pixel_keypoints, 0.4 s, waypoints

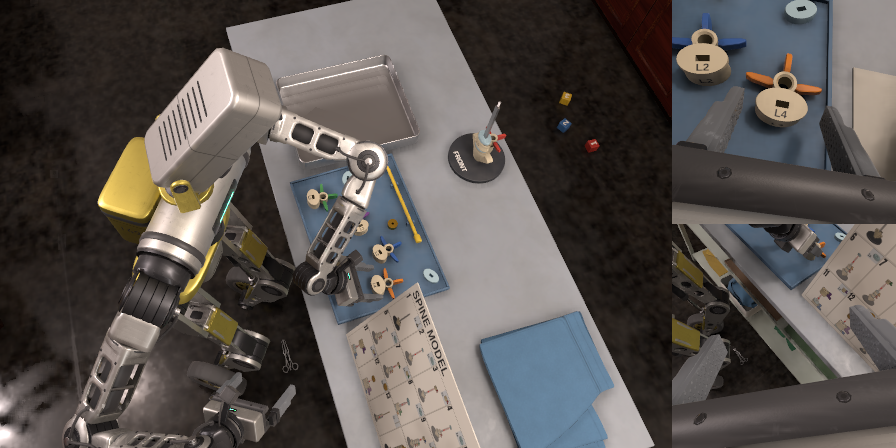R -143 317 1191, 40 -36 84, 92 10 -39, 110. L 90 145 1501, 71 12 69, 25 88 -41, 69. Base. Camera 1477, 1 -42 -91

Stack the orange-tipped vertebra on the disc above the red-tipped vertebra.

L506586522544615521535567520 B500500500
